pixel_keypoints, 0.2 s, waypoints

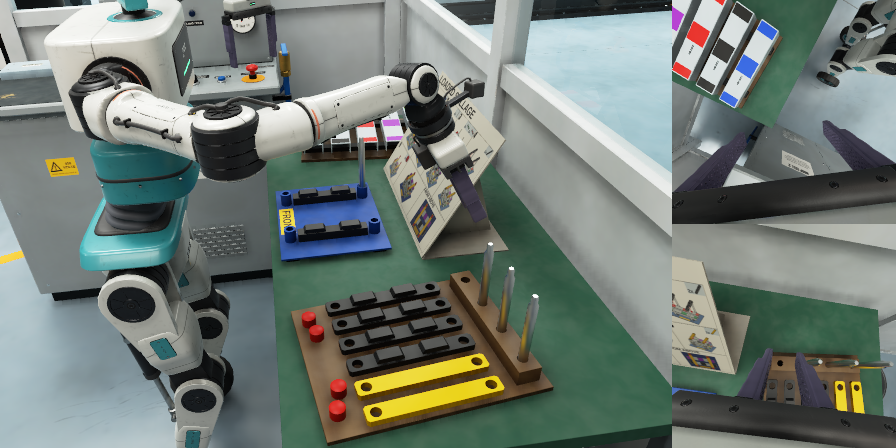R 240 -31 975, 48 70 53, 15 53 -83, 38. L -238 -483 1615, 4 84 54, -74 39 -55, 128. Base. Camera 1539, -4 -84 -55

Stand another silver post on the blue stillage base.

R624411463644477466657504464 L412187500396260500438243500 B500500500
